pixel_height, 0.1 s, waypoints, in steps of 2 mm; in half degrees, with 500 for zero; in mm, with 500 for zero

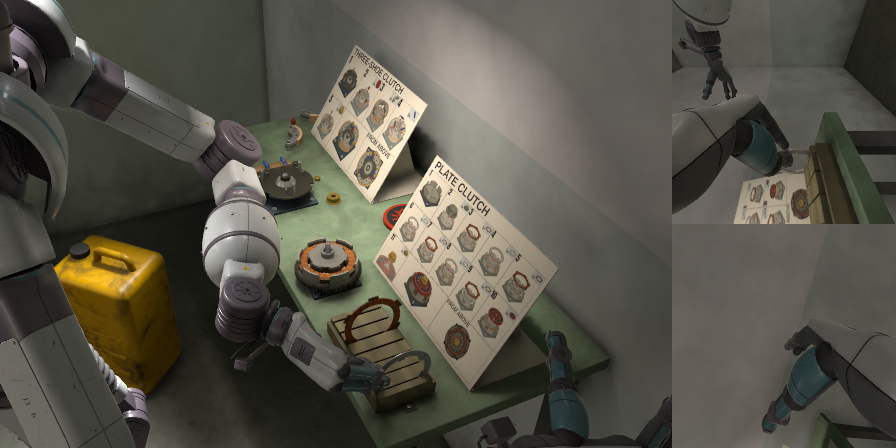R 314 595 505, 44 -11 89, 88 24 -40, 119, tips 21 -14 152, 30 130 154, 6 130 155. L 70 897 761, 84 49 24, -41 26 87, 0, tips 22 -44 153, 24 -72 155, 9 -54 93. Camera 1827, 0 61 80, 100 0 0

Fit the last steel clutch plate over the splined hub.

R615374616t500500500 L378373465501500500500t500499500i501506500m500500500
